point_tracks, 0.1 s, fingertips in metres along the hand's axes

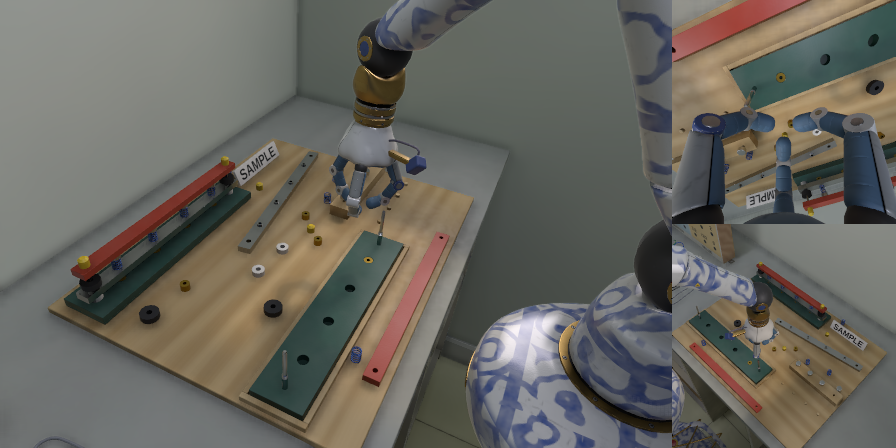R 36 -27 778, -12 83 54, -96 4 -27, 23, tips 0 -20 132, 17 10 133, -17 9 133. Base. Camera 564, 6 -79 -61
0: (368.8, 137.7, 0.713)
1: (369.9, 206.1, 0.784)
2: (344.7, 207.0, 0.772)
3 thumb: (0.000, -0.020, 0.132)
4 index: (0.017, 0.010, 0.133)
5 middle: (-0.017, 0.009, 0.133)
base: (0.000, 0.000, 0.000)

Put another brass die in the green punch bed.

0: (345.3, 129.8, 0.744)
1: (349.6, 195.9, 0.816)
2: (324.9, 195.9, 0.808)
4 index: (0.017, 0.010, 0.132)
